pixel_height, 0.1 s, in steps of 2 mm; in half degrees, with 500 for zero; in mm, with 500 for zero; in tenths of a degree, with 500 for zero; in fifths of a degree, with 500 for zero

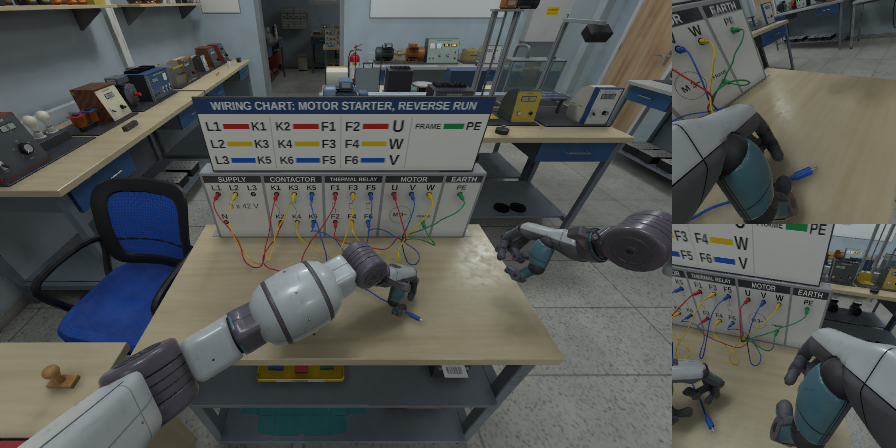R 403 502 478, -42 91 3, 8 0 100, 13, tips 24 35 133, 26 82 136, 9 54 92. L 198 676 494, 24 95 -18, -59 -1 -81, 12, tips 24 -35 133, 26 -82 135, 9 -54 93. Base. Head 0 38. Camera 1519, 0 62 79, 100 0 0

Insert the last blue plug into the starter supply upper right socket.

R502265508500500500501i500500500m500500500 L406309411500500498500t500500500i500500500m500501500 B500500500
